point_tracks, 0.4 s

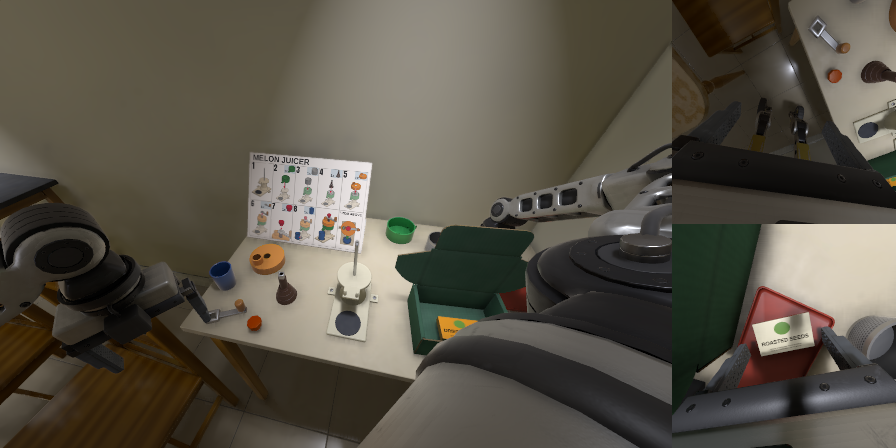R 369 139 652, -19 80 57, -41 -59 70, 96. L -270 176 355, 0 77 64, 79 -40 47, 110. Base. Head -38 40. Camera 579, 0 -77 -64
0: (487.4, 239.5, 0.584)
1: (481.0, 287.3, 0.612)
2: (448.3, 257.3, 0.693)
10: (114.3, 291.7, 0.278)
11: (206.1, 311.6, 0.386)
12: (110.1, 364.3, 0.325)
base: (0.000, 0.000, 0.000)
head: (-0.662, 0.698)

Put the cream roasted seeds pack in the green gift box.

0: (482.0, 248.5, 0.605)
1: (476.1, 294.2, 0.633)
2: (444.9, 264.3, 0.714)
